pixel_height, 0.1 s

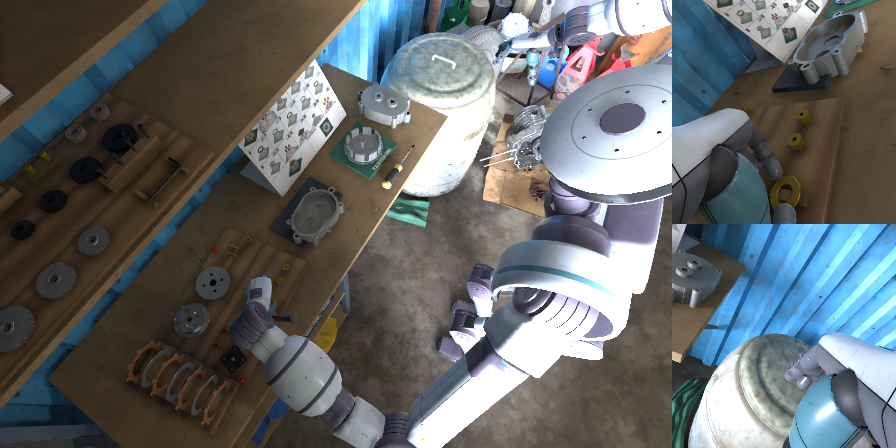R 566 1034 1073, 1 100 0, -68 0 73, 119, tips 21 -14 152, 30 130 154, 6 130 155. L -260 1167 307, 0 100 0, 25 0 -97, 17, tips 24 -31 133, 26 -83 135, 9 -54 89. Base. Camera 1185, -5 90 43, 100 5 0

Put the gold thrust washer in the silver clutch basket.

R514069151t500500500 L268300029500500500496t500497499i500504499m500500496 B500500500
